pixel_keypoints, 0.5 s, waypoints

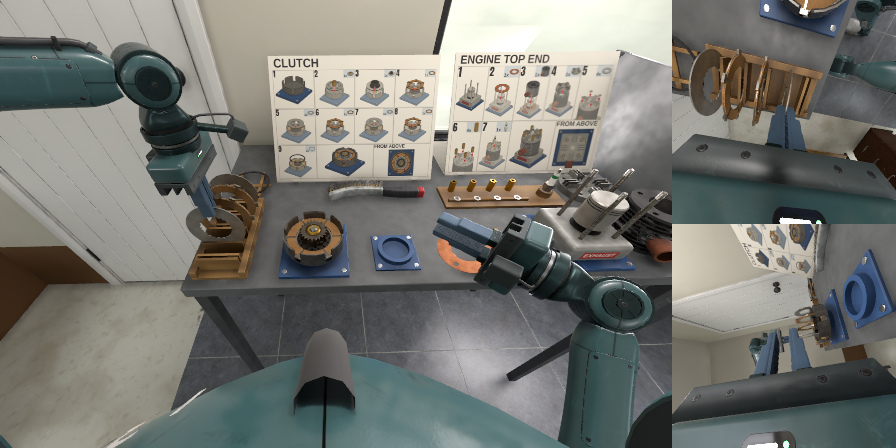R 171 3 412, -79 -45 42, -1 70 72, 16. L -223 -28 457, 0 70 71, 3 71 -70, 1. Base. Camera 433, 0 -70 -72

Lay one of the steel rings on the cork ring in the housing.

R690560500 L376312351402432399404422391 B500500500
